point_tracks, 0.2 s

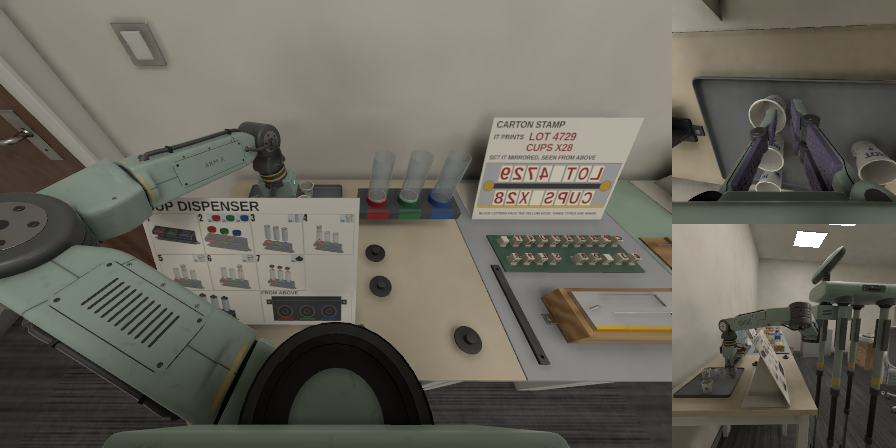R -130 -26 671, 15 64 76, -99 9 12, 17. Base. Head 0 50. Camera 555, 0 -64 -77
0: (277.8, 183.5, 0.580)
1: (297.5, 213.8, 0.669)
2: (285.5, 214.9, 0.673)
base: (0.000, 0.000, 0.000)
head: (0.000, 0.874)

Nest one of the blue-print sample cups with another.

0: (277.8, 183.5, 0.580)
1: (294.7, 214.0, 0.669)
2: (288.2, 214.6, 0.672)
